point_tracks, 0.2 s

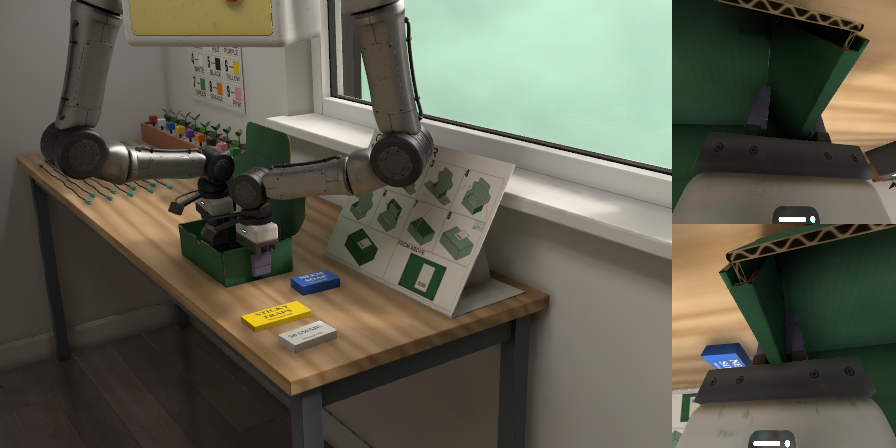R -160 91 1706, 3 95 32, -53 -25 81, 9. L -277 26 1886, -3 91 41, -53 -36 77, 33. Base. Camera 1421, -3 -95 -31
0: (254.5, 211.9, 1.668)
1: (261.2, 269.0, 1.694)
2: (254.9, 264.9, 1.718)
10: (212.7, 185.9, 1.837)
11: (209.5, 230.3, 1.907)
12: (219.1, 238.9, 1.866)
base: (0.000, 0.000, 0.000)

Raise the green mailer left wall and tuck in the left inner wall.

0: (254.4, 211.8, 1.668)
1: (260.2, 268.3, 1.698)
2: (255.8, 265.4, 1.714)
10: (212.4, 186.4, 1.836)
11: (212.0, 233.0, 1.894)
12: (215.6, 236.4, 1.879)
